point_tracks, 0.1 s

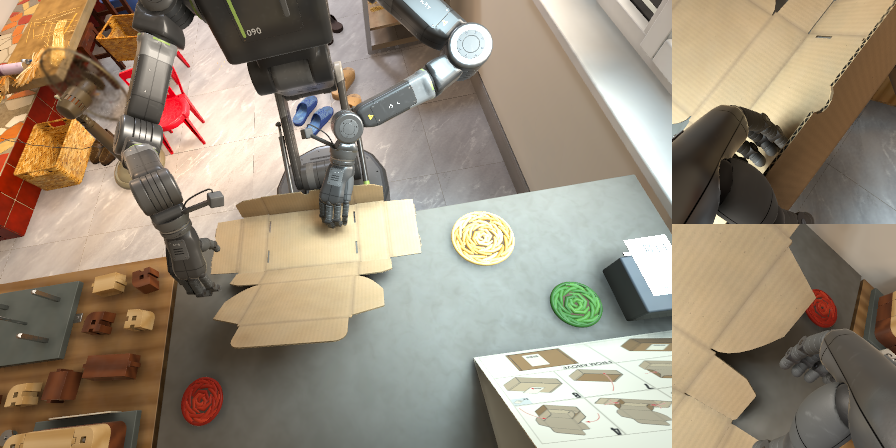R -269 98 787, 16 30 94, 8 94 -32, 74, tips 15 2 124, 21 91 126, 4 91 125, -12 92 122, -28 94 108. L -1 -38 927, 14 54 83, 38 -81 45, 67, tips 15 -6 125, 21 -87 125, 4 -87 125, -13 -81 122, -28 -83 109. Base. Camera 802, -17 -46 -87
0: (183.8, 255.1, 0.674)
1: (214.7, 246.4, 0.802)
2: (213.5, 288.2, 0.772)
3: (0.015, 0.002, 0.124)
4: (0.021, 0.091, 0.126)
5: (0.004, 0.091, 0.125)
6: (-0.012, 0.092, 0.122)
7: (-0.028, 0.094, 0.108)
10: (327.2, 179.3, 0.827)
11: (340.7, 195.8, 0.946)
12: (328.1, 221.8, 0.907)
13: (0.015, -0.006, 0.125)
14: (0.021, -0.087, 0.125)
15: (0.004, -0.087, 0.125)
16: (-0.013, -0.081, 0.122)
17: (-0.028, -0.083, 0.109)
base: (0.000, 0.000, 0.000)

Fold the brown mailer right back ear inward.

0: (187.6, 261.0, 0.683)
1: (217.4, 249.8, 0.810)
2: (216.8, 291.3, 0.783)
10: (327.0, 181.8, 0.830)
11: (341.2, 195.7, 0.950)
12: (329.0, 222.1, 0.916)
14: (0.021, -0.085, 0.126)
15: (0.004, -0.086, 0.126)
17: (-0.028, -0.084, 0.109)
